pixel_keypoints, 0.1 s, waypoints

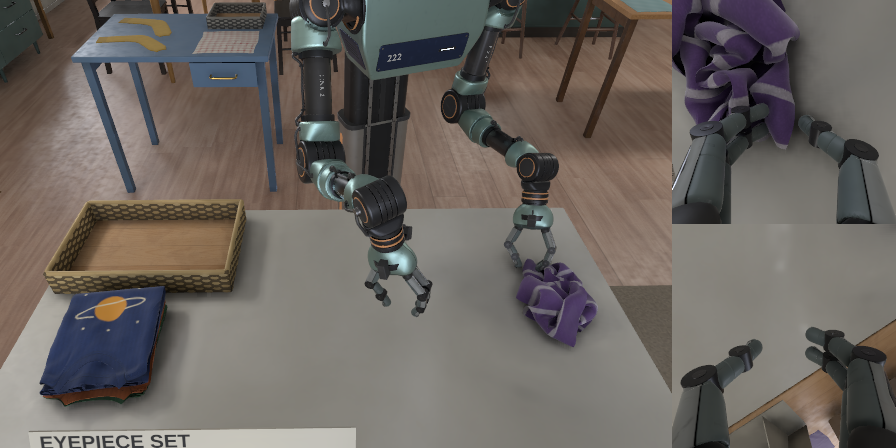R 125 151 921, 23 80 55, 87 8 -48, 46, tips 0 -32 145, 12 31 147, -12 31 147. L 474 96 1180, -1 98 18, -89 -10 45, 31, tips 0 24 145, 12 -24 147, -12 -23 147. Base. Camera 872, 0 -75 -66

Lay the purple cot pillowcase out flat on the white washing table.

R553544500547611501582620498t500500500i500500500m500501500 L696486500684556498698559503t500492500i500509500m500509500 B500500499
